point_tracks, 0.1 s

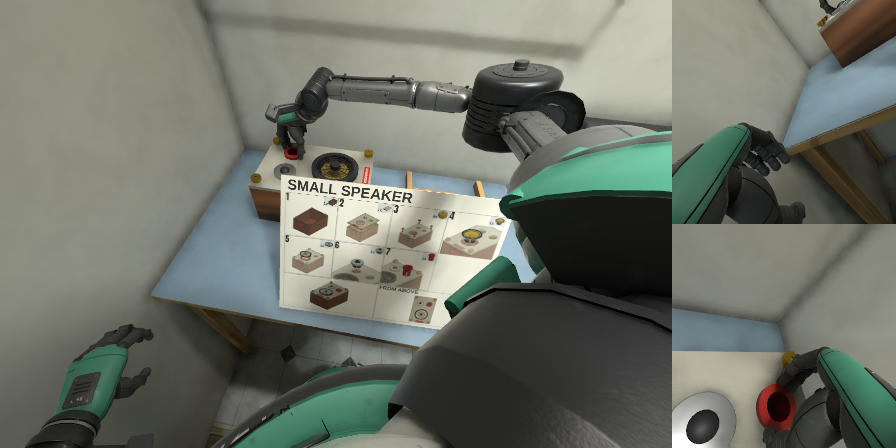R -118 -205 694, -3 62 79, -65 -61 46, 46, tips 14 16 124, 24 78 125, 6 78 125, -9 40 58, -21 40 53. L -358 245 467, -13 25 96, 18 96 -22, 46, tips 15 -17 124, 21 -77 125, 4 -77 125, -13 -77 121, -27 -79 109. Base. Head -35 48. Camera 570, 3 -62 -78
0: (287.1, 106.5, 0.600)
1: (299.5, 154.9, 0.679)
2: (285.8, 143.5, 0.709)
3: (0.014, 0.016, 0.124)
4: (0.024, 0.078, 0.125)
5: (0.006, 0.078, 0.125)
6: (-0.009, 0.040, 0.058)
7: (-0.021, 0.040, 0.053)
10: (91.5, 376.0, 0.352)
11: (143.4, 373.3, 0.460)
12: (142.9, 335.6, 0.475)
13: (0.015, -0.017, 0.124)
14: (0.021, -0.077, 0.125)
15: (0.004, -0.077, 0.125)
16: (-0.013, -0.077, 0.121)
17: (-0.027, -0.079, 0.109)
base: (0.000, 0.000, 0.000)
head: (-0.611, 0.839)

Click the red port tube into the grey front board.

0: (286.7, 105.9, 0.599)
1: (297.6, 153.1, 0.681)
2: (287.0, 144.3, 0.705)
3: (0.017, 0.034, 0.121)
4: (0.023, 0.069, 0.124)
5: (0.006, 0.069, 0.123)
6: (-0.009, 0.041, 0.057)
7: (-0.021, 0.040, 0.052)
10: (91.6, 375.9, 0.352)
11: (143.4, 373.3, 0.460)
12: (142.9, 335.4, 0.475)
14: (0.021, -0.078, 0.126)
15: (0.004, -0.078, 0.125)
17: (-0.028, -0.079, 0.109)
